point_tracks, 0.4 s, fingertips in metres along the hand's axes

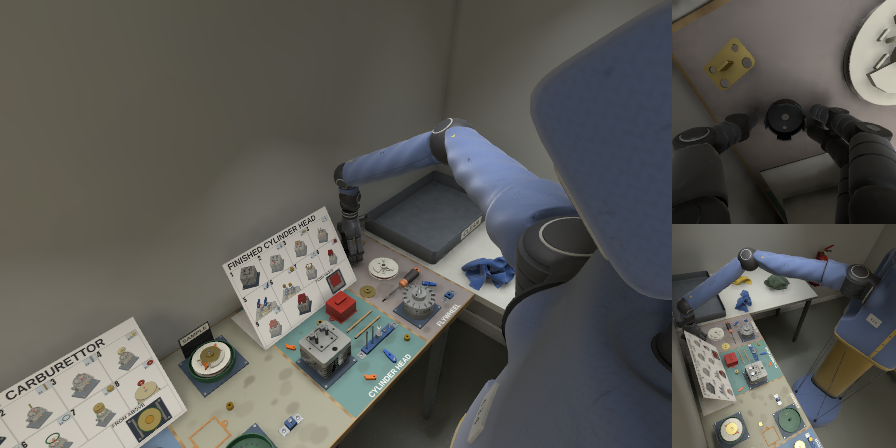R 55 111 1582, 2 80 59, 35 55 -76, 65, tips 0 -45 177, 15 43 178, -15 43 178. Camera 1042, -3 -81 -59
0: (349.0, 226.9, 1.510)
1: (345.1, 244.9, 1.614)
2: (353.3, 258.0, 1.549)
3 thumb: (0.000, -0.045, 0.177)
4 index: (0.015, 0.043, 0.178)
5 middle: (-0.015, 0.043, 0.178)

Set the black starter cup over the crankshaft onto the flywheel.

0: (349.0, 226.9, 1.510)
1: (346.5, 247.1, 1.603)
2: (351.8, 255.6, 1.561)
3 thumb: (0.000, -0.036, 0.176)
4 index: (0.015, 0.036, 0.178)
5 middle: (-0.015, 0.036, 0.178)
